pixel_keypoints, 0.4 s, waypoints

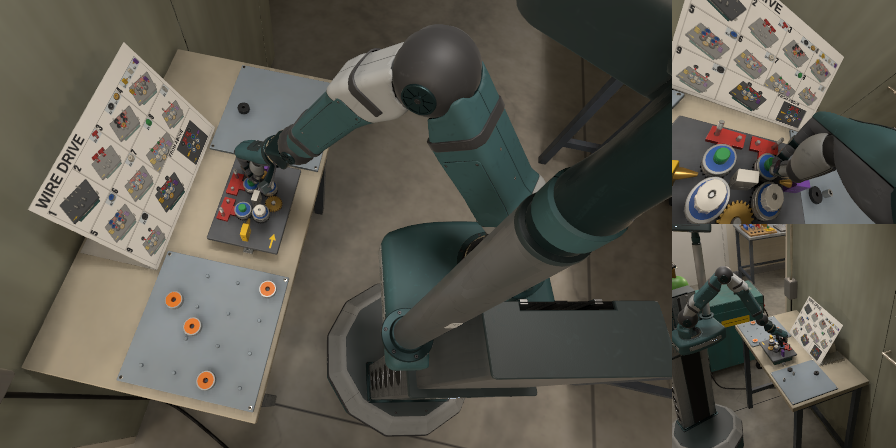R -195 -111 975, -13 46 88, -78 -60 20, 0, tips 15 38 125, 18 48 125, 6 43 70. Base. Camera 1827, 5 -39 -92

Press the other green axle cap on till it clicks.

R413375485419429486413421486t500504499i499503501m500500503 B500500500
